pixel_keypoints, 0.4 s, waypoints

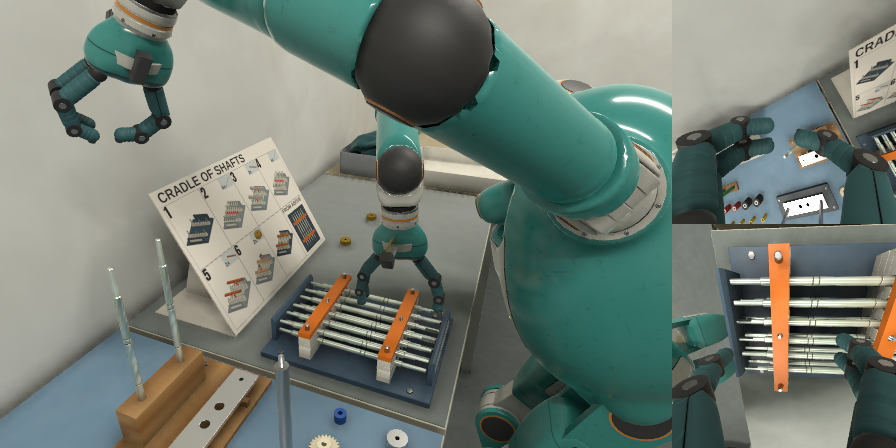R 110 130 772, 6 90 42, -94 -9 32, 113, tips 0 -66 146, 12 64 147, -12 65 147. L -283 -104 540, -51 72 46, 71 5 70, 19, tips 0 18 129, 12 -17 131, -12 -17 130. Base. Camera 554, 1 -90 -43

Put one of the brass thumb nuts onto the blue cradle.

R548458585575545607519548553t500510500i500483500m500483500 L298238501287375503249366498t500500500i500500500m500500500 B500500500
